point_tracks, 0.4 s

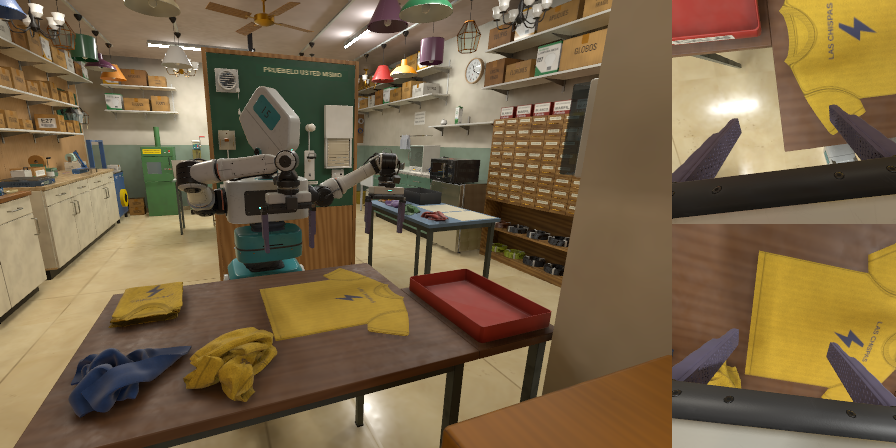R -142 68 1021, 0 97 24, 93 -9 36, 128. L 183 24 1268, -5 99 13, -92 1 -38, 128. Base. Camera 1306, 0 -97 -24
0: (287.8, 206.8, 0.992)
1: (264.8, 247.8, 0.994)
2: (311.9, 242.5, 1.048)
10: (384.9, 197.8, 1.252)
11: (365.6, 229.5, 1.240)
12: (399.3, 228.9, 1.296)
base: (0.000, 0.000, 0.000)

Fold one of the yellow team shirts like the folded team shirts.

0: (287.8, 206.8, 0.992)
1: (264.7, 247.8, 0.994)
2: (311.8, 242.6, 1.048)
10: (390.9, 201.6, 1.281)
11: (369.4, 230.7, 1.267)
12: (403.5, 233.9, 1.314)
